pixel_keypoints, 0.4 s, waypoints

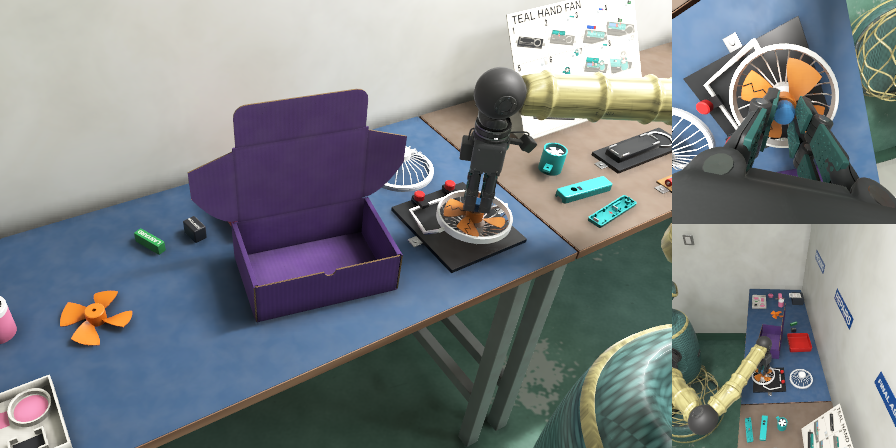R 274 -50 1282, -2 75 66, -20 65 -74, 22. Camera 905, 4 -75 -66

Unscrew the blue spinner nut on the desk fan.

R651384501643448503637472498
